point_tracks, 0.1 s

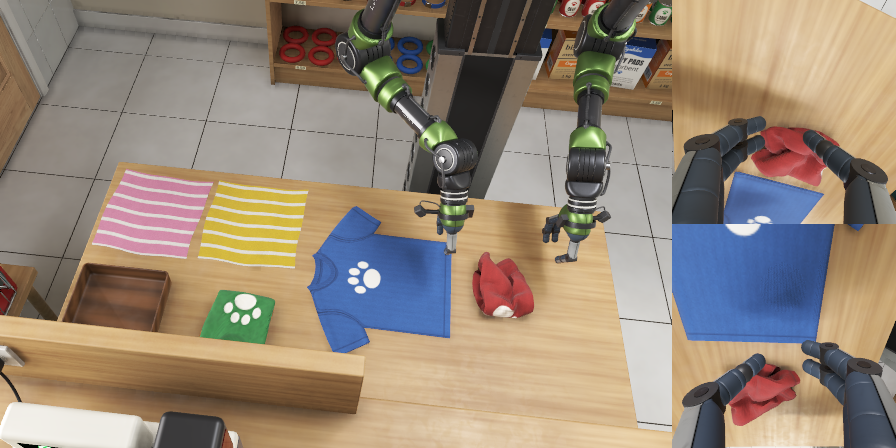R 265 37 1472, 3 55 83, -1 -83 55, 39, tips 0 -29 146, 12 27 147, -12 27 147. L 526 57 1470, -11 56 82, 14 82 -55, 40, tips 0 30 145, 12 -28 146, -12 -28 147. Base. Camera 1356, 4 -56 -83
0: (451.7, 210.0, 1.372)
1: (446.8, 249.1, 1.455)
2: (444.1, 228.1, 1.488)
3: (0.000, -0.029, 0.146)
4: (0.012, 0.027, 0.147)
5: (-0.012, 0.027, 0.147)
10: (576.1, 218.2, 1.371)
11: (558.9, 257.5, 1.453)
12: (550.3, 236.2, 1.486)
13: (0.000, 0.030, 0.145)
14: (0.012, -0.028, 0.146)
15: (-0.012, -0.028, 0.147)
base: (0.000, 0.000, 0.000)

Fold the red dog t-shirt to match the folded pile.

0: (452.7, 210.3, 1.373)
1: (448.2, 249.5, 1.457)
2: (445.7, 228.6, 1.490)
10: (574.8, 217.9, 1.373)
11: (557.7, 257.2, 1.454)
12: (549.1, 235.8, 1.488)
15: (-0.012, -0.028, 0.146)
